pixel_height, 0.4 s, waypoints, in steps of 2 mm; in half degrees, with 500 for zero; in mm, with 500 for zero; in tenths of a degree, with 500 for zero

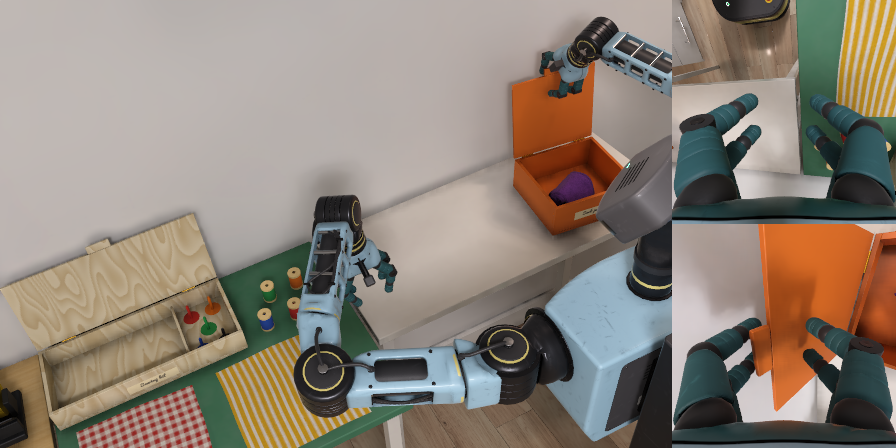R 407 966 1437, -18 79 58, 24 61 -76, 41, tips 19 -29 131, 19 29 131, -19 28 131, -19 -29 131. L -61 1056 912, 16 98 5, -93 17 -31, 49, tips 18 32 131, 19 -33 131, -19 -33 131, -19 32 131. Base. Camera 2042, -8 69 72, 99 12 0

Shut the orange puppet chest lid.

R553076540500500500487t500507500i500493500m500493500r500507500 L369287493500500500499i500500500m500500500r500500500
